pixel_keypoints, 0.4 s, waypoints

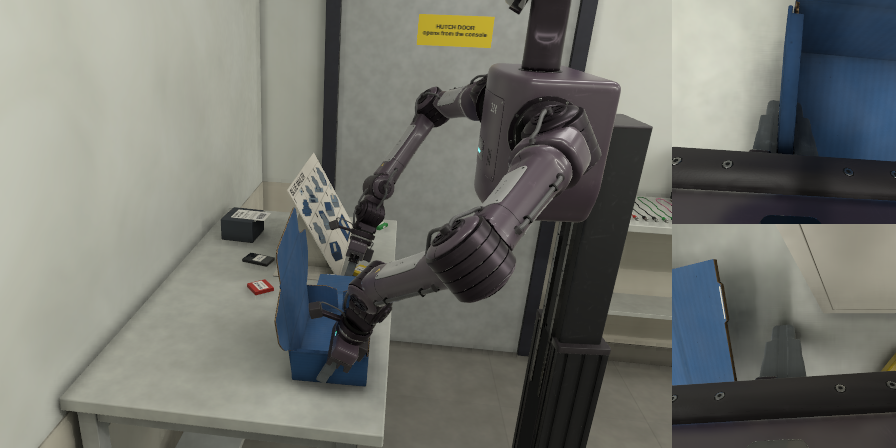R 27 165 1551, -33 94 -3, 8 6 99, 0. L -25 308 1152, -44 77 47, 11 -47 88, 9. Base. Camera 742, 3 -93 -37

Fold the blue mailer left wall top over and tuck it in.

R522526499508587497508587502 L512663499487716495486727502 B500500500
